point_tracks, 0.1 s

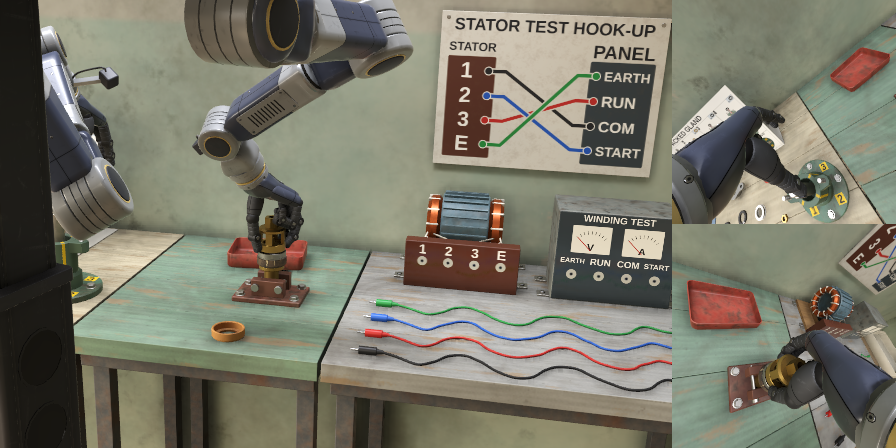R -113 31 1444, -3 96 29, 74 -17 65, 41, tips 17 17 125, 24 73 126, 6 74 125, -10 41 57, -21 41 52. L -432 -101 1443, -3 96 29, -20 27 -94, 96, tips 15 12 123, 24 -105 124, 6 -106 125, -10 -40 66, -21 -39 59. Base. Camera 548, 3 -96 -28
0: (271.7, 174.2, 1.410)
1: (257.2, 243.8, 1.424)
2: (284.7, 237.3, 1.464)
3: (0.017, 0.017, 0.125)
4: (0.024, 0.073, 0.126)
5: (0.006, 0.074, 0.125)
6: (-0.010, 0.041, 0.057)
7: (-0.021, 0.041, 0.052)
10: (86.3, 97.6, 1.409)
11: (73.8, 172.9, 1.388)
12: (105.4, 159.2, 1.498)
13: (0.015, 0.012, 0.123)
14: (0.024, -0.105, 0.124)
15: (0.006, -0.106, 0.125)
16: (-0.010, -0.040, 0.066)
17: (-0.021, -0.039, 0.059)
base: (0.000, 0.000, 0.000)

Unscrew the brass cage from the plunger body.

0: (272.3, 174.0, 1.410)
1: (265.7, 243.9, 1.424)
2: (277.6, 236.8, 1.465)
3: (0.015, 0.031, 0.122)
4: (0.023, 0.069, 0.125)
5: (0.006, 0.069, 0.124)
6: (-0.010, 0.042, 0.057)
10: (86.2, 97.4, 1.409)
11: (73.6, 172.7, 1.388)
12: (105.3, 159.0, 1.498)
14: (0.023, -0.106, 0.124)
16: (-0.010, -0.041, 0.066)
